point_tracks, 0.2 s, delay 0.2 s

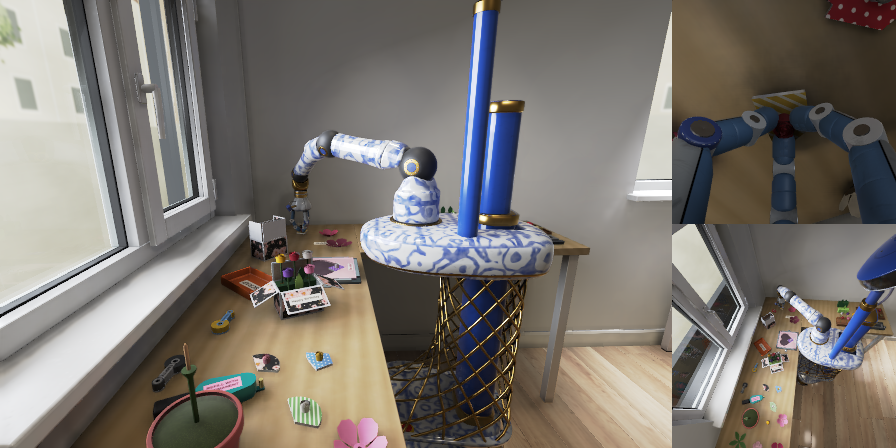R -155 21 1541, 2 96 26, -50 -22 84, 11, tips 0 -13 146, 12 7 146, -11 6 146. Base. Camera 445, -2 -97 -26
0: (300.2, 202.0, 1.510)
1: (302.7, 228.3, 1.528)
2: (300.0, 226.8, 1.554)
3: (0.000, -0.013, 0.146)
4: (0.012, 0.007, 0.146)
5: (-0.011, 0.006, 0.146)
base: (0.000, 0.000, 0.000)

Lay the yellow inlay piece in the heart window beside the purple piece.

0: (302.6, 192.7, 1.446)
1: (304.9, 220.0, 1.470)
2: (302.4, 219.1, 1.485)
3: (0.000, -0.003, 0.141)
4: (-0.003, -0.002, 0.137)
5: (0.002, -0.001, 0.137)
